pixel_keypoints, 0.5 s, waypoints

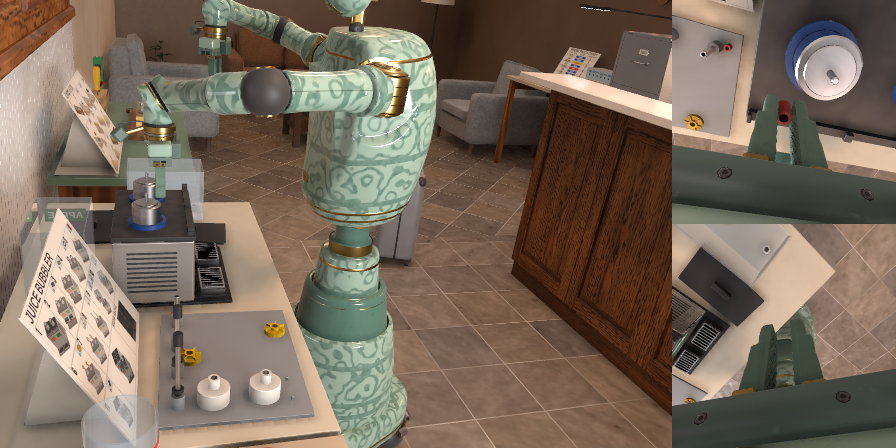R -366 -437 1818, -10 92 38, 33 -33 88, 14. L -392 -75 1345, -9 92 38, -28 -39 88, 12. Base. Camera 762, 10 -92 -38

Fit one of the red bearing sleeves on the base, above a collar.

R379221500376284500381282500 L308363518310437513309441521 B500500500
